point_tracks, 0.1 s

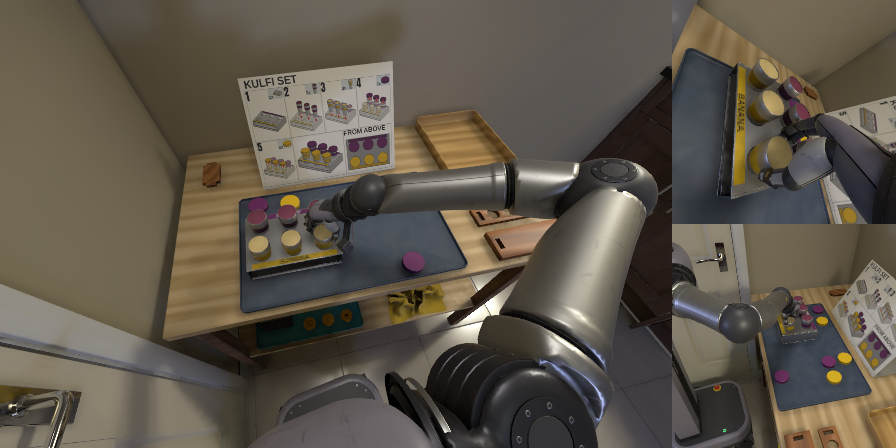R -30 21 630, 0 57 82, -86 -41 29, 40, tips 13 11 105, 20 64 105, 5 63 105, -9 37 46. Base. Head -19 55. Camera 1424, 0 -57 -82
0: (319.4, 198.4, 0.532)
1: (333.0, 237.5, 0.621)
2: (311.2, 226.6, 0.638)
3: (0.013, 0.011, 0.105)
4: (0.020, 0.064, 0.105)
5: (0.005, 0.063, 0.105)
6: (-0.009, 0.037, 0.046)
base: (0.000, 0.000, 0.000)
head: (-0.340, 0.963)

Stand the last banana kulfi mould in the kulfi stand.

0: (319.1, 197.8, 0.531)
1: (330.3, 235.8, 0.623)
2: (313.3, 227.4, 0.636)
3: (0.013, 0.014, 0.104)
4: (0.020, 0.062, 0.105)
5: (0.005, 0.062, 0.105)
6: (-0.009, 0.036, 0.047)
head: (-0.338, 0.962)
